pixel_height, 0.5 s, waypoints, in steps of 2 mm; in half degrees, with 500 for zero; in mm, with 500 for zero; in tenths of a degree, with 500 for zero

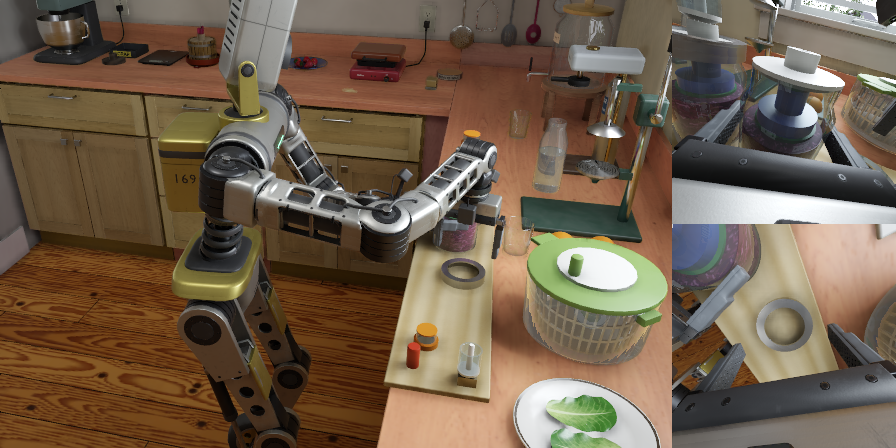R 277 697 1139, 1 100 3, 91 0 -42, 110. L 281 695 1278, 99 8 6, 6 0 -100, 100. Base. Camera 1703, 0 49 87, 100 0 0

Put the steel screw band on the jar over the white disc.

R462270472497498501500 L457213504500500500490
